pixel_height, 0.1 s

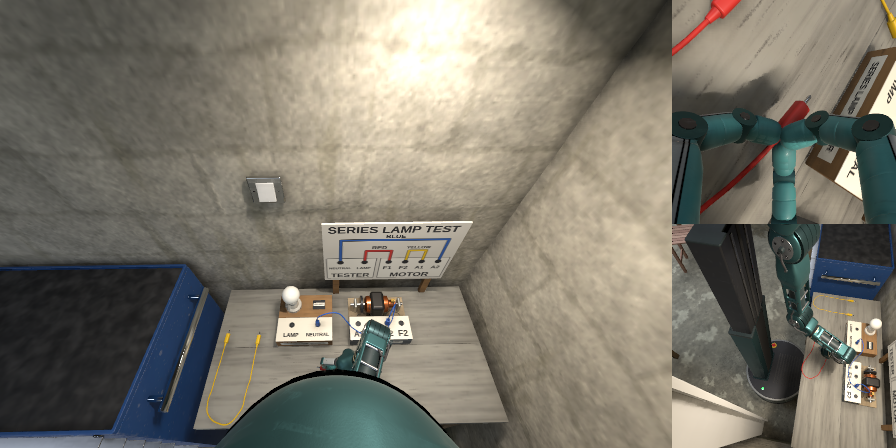R -21 907 208, -60 79 15, -17 -30 94, 2, tips 0 -11 136, 5 3 134, -9 5 136. Base. Camera 954, 0 74 67, 100 0 0

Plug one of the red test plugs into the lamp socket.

R328368047500500500498t500503498i498499499m506497496 B500500500
